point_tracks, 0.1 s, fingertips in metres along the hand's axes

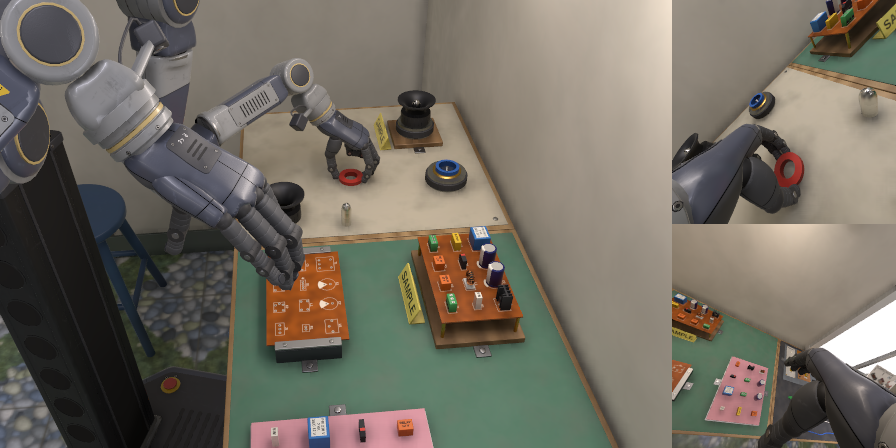R -98 26 604, 1 77 63, 98 12 -17, 96, tips 15 -12 123, 21 106 124, 4 106 125, -13 107 122, -28 104 102. L 30 -104 1333, 2 77 63, -99 -6 10, 43, tips 15 -18 124, 24 -76 125, 6 -76 125, -10 -40 63, -21 -39 57. Base. Camera 777, -2 -77 -63
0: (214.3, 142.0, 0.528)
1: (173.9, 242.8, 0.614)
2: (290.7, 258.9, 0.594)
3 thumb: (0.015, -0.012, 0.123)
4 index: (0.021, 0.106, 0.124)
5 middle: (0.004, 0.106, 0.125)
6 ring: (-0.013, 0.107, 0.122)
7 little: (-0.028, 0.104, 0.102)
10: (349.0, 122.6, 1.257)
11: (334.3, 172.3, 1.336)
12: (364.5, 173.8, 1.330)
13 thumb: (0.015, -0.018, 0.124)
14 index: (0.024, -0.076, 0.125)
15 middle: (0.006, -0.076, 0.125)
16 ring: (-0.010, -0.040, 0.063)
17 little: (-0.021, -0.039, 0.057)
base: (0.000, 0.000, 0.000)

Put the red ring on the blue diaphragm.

0: (214.0, 141.8, 0.529)
1: (173.8, 242.7, 0.614)
2: (290.6, 258.7, 0.594)
10: (349.7, 120.4, 1.253)
11: (338.7, 170.5, 1.332)
12: (361.4, 171.6, 1.327)
13 thumb: (0.016, -0.033, 0.121)
14 index: (0.023, -0.066, 0.124)
15 middle: (0.006, -0.067, 0.123)
16 ring: (-0.010, -0.040, 0.060)
17 little: (-0.020, -0.039, 0.056)
